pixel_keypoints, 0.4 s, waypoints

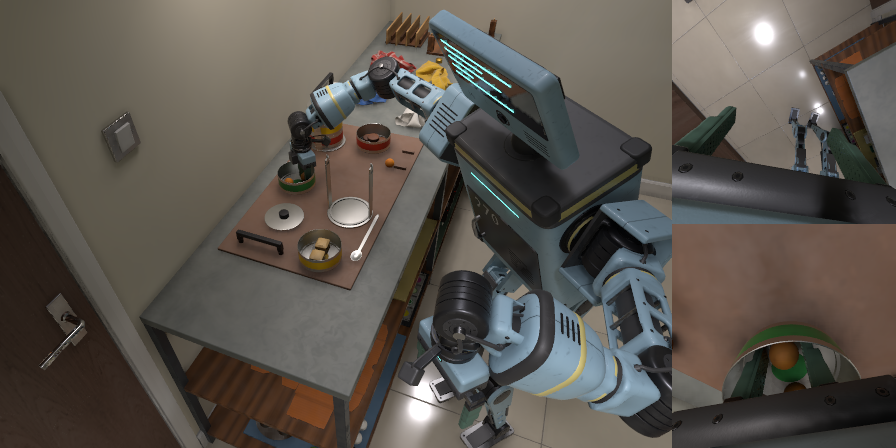R -107 -164 1694, 4 72 69, 45 60 -66, 40. L 170 255 764, 4 72 69, -40 -62 67, 110. Base. Camera 1077, -4 -72 -69

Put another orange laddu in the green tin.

R464376488 L616678500
